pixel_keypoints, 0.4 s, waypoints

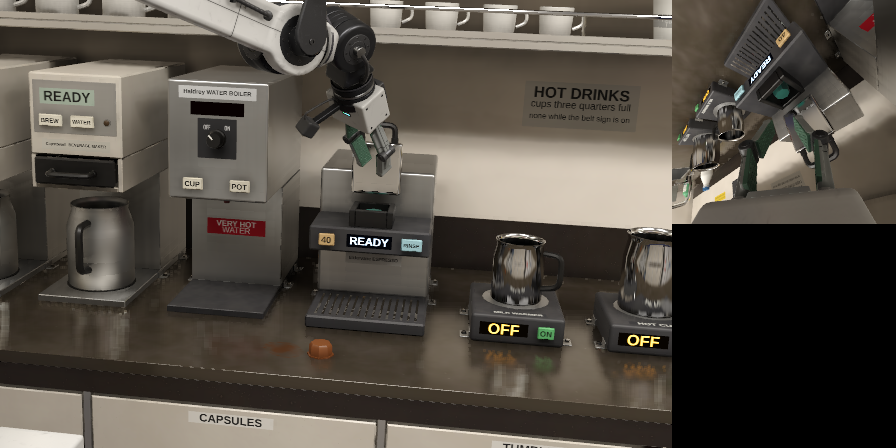R 60 -100 1435, 21 65 73, -71 -41 57, 31. Camera 534, 4 -97 -24

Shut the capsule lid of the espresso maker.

R529286489544387490531358493
